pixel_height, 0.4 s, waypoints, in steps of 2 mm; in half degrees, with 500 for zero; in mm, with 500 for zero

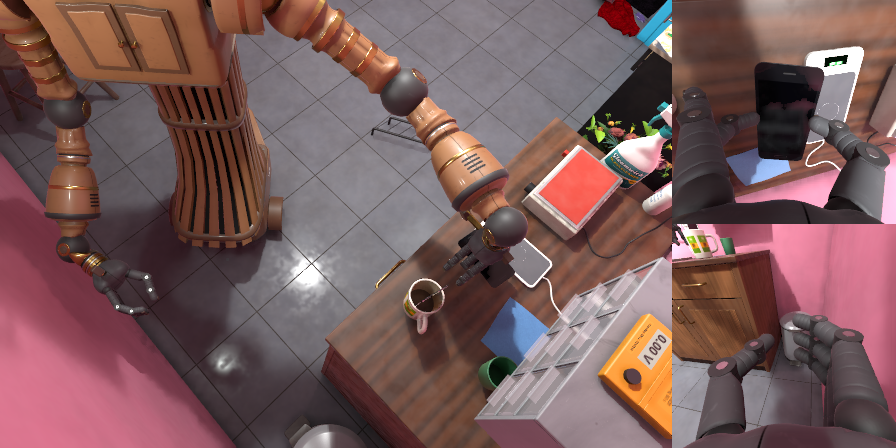R -402 1166 269, 82 13 -56, -56 2 -83, 22, tips 0 -21 145, 23 19 147, 0 19 147, -23 18 146. L 410 1009 362, 18 98 12, 81 -22 55, 54, tips 0 37 134, 23 -91 139, 0 -35 136, -23 -88 140. Camera 1873, 6 92 39, 100 -6 0

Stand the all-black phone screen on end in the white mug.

R146302353500500500501t500499500i500500500m500500500r500500500 L487239457525536471485t500498499i500496497m500503500r500500500
